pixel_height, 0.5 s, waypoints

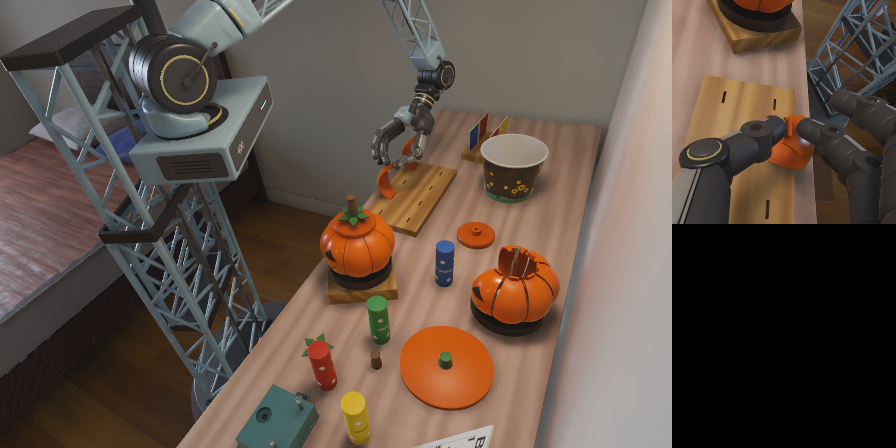R 83 671 1060, -52 64 -57, -83 -21 51, 9, tips 0 -10 175, 30 51 178, 0 22 178, -30 50 178. Base. Camera 818, -9 64 77, 99 14 0

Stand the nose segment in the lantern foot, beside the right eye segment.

R395161147500500500491t500500500i500501501m500480493r500500500 B500500500
